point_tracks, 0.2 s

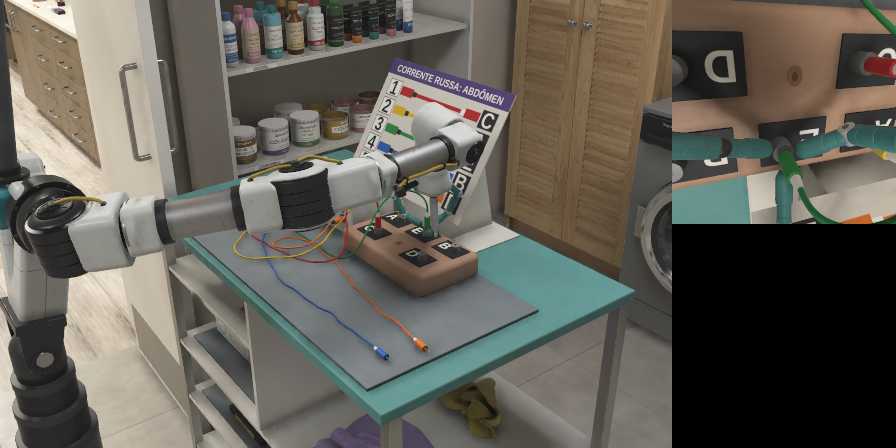R 196 24 1667, 2 72 70, -5 -70 72, 23, tips 0 -18 168, 15 9 167, -15 9 167. Base. Camera 832, -4 -90 -44
0: (429.4, 192.9, 1.583)
1: (427.1, 241.3, 1.652)
2: (424.4, 227.2, 1.682)
3: (0.000, -0.018, 0.168)
4: (0.015, 0.009, 0.167)
5: (-0.015, 0.009, 0.167)
base: (0.000, 0.000, 0.000)

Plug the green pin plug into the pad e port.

0: (429.2, 192.5, 1.584)
1: (426.9, 240.5, 1.653)
2: (424.3, 227.1, 1.682)
3: (0.000, -0.017, 0.168)
4: (0.014, 0.008, 0.167)
5: (-0.014, 0.009, 0.167)
